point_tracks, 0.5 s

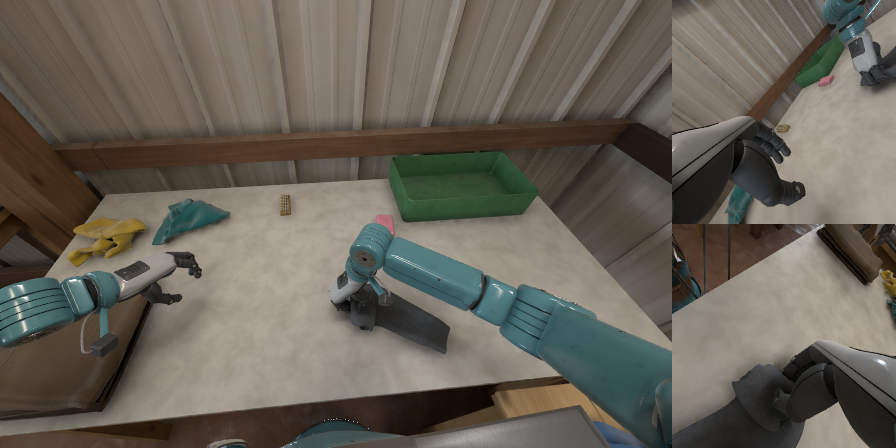R 54 201 638, 42 61 67, -91 28 31, 6, tips 17 41 119, 20 61 123, 5 64 122. L -316 128 545, 12 48 87, -45 81 -38, 41, tips 15 -19 125, 21 -74 125, 4 -74 125. Base. Head -8 48. Camera 633, 0 -67 -74
0: (336.7, 282.9, 0.557)
1: (362.0, 303.9, 0.634)
2: (352.2, 305.8, 0.642)
3: (0.017, 0.041, 0.119)
4: (0.020, 0.061, 0.123)
5: (0.005, 0.064, 0.122)
10: (140.4, 264.6, 0.441)
11: (174.5, 297.1, 0.534)
12: (193.8, 271.2, 0.557)
13: (0.015, -0.019, 0.125)
14: (0.021, -0.074, 0.125)
15: (0.004, -0.074, 0.125)
base: (0.000, 0.000, 0.000)
head: (-0.140, 0.837)

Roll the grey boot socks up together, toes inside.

0: (338.0, 283.3, 0.558)
1: (362.0, 304.4, 0.636)
2: (354.4, 305.9, 0.642)
3: (0.018, 0.052, 0.116)
4: (0.020, 0.049, 0.120)
5: (0.004, 0.056, 0.123)
10: (140.2, 264.6, 0.441)
11: (174.5, 297.1, 0.534)
12: (193.6, 271.3, 0.557)
14: (0.022, -0.074, 0.125)
head: (-0.142, 0.837)
